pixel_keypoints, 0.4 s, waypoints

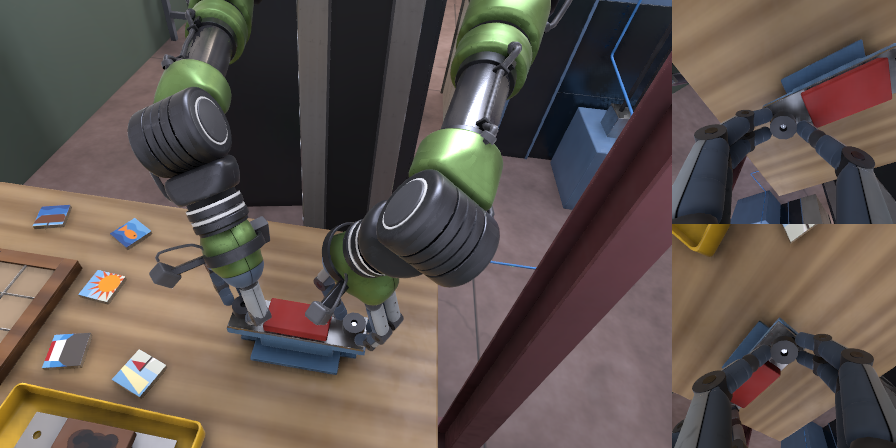R -121 103 555, -4 68 74, -60 -60 52, 25, tips 0 -22 145, 12 21 146, -12 20 147. L 23 123 542, -3 69 73, -76 -49 43, 26, tips 0 22 145, 12 -21 146, -12 -21 146. Base. Camera 558, 4 -68 -73

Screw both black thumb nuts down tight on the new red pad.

R395526498428615522389616474t500499500i500501500m500502500 L524556500498649473536637528t500500500i500499500m500500500 B500500500
